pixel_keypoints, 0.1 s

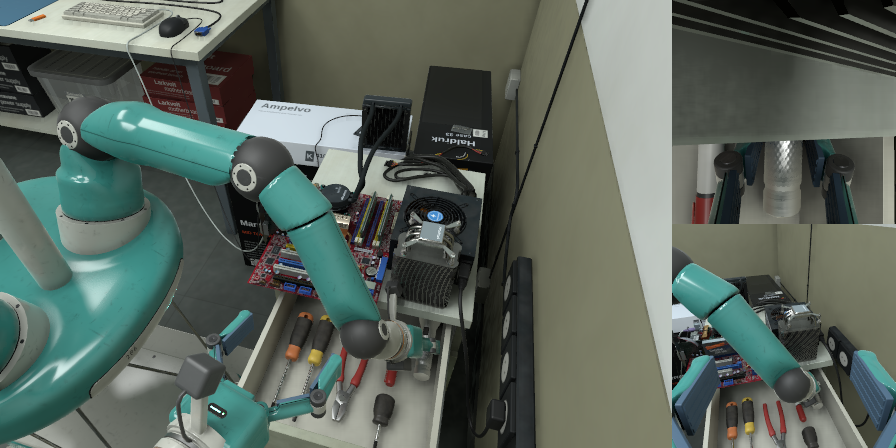R -45 119 477, 50 -52 69, 87 32 -38, 96. L 165 234 881, 53 29 80, 85 -15 -51, 34. Camera 813, -1 -72 -70

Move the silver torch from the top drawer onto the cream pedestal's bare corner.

R378816500 L559673502597681505575682499
